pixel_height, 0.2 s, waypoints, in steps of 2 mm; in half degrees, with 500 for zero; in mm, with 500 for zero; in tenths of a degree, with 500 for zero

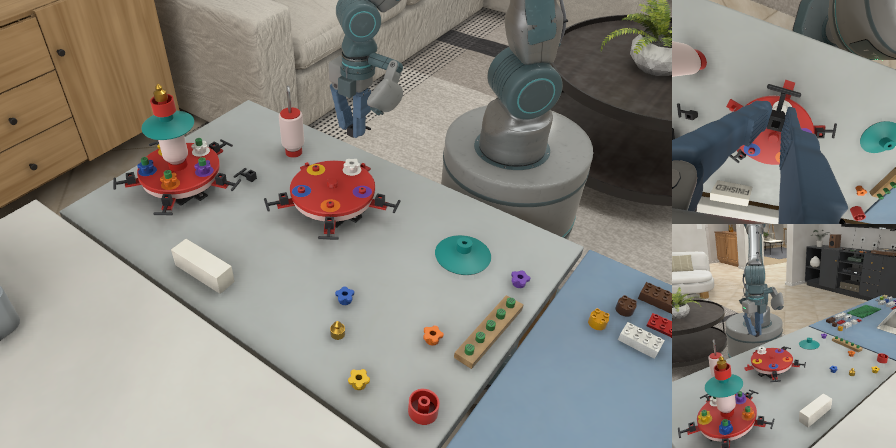R 23 734 1116, -1 100 -1, 78 1 -63, 17. Base. Camera 1640, -2 67 74, 100 3 0

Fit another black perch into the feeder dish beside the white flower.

R365145428501502499483 B500500500
